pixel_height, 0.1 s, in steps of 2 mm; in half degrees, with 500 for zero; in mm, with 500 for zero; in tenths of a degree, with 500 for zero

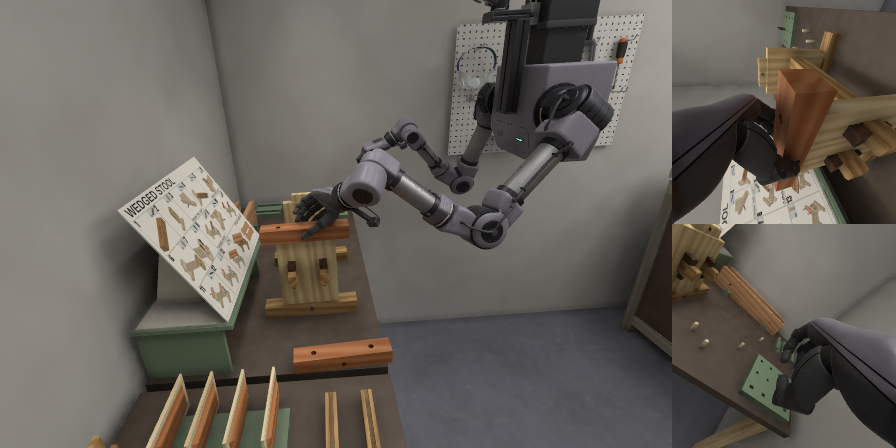R 103 385 1411, -30 94 14, -95 -29 -6, 8, tips 15 30 108, 22 63 110, 5 43 74, -11 40 66, -27 38 59. L -95 369 808, -76 65 -7, 9 0 -100, 38, tips 15 -20 124, 23 -72 125, 5 -73 125, -13 -70 121, -32 -67 109. Base. Camera 1416, -2 40 91, 100 5 0

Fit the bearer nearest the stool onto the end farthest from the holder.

R365168515500500500501t500500500i500500500m500500500r500500500l500500499 L305229524500500500485t501480495i499511497m500507498r500502500l500500500 B500500500
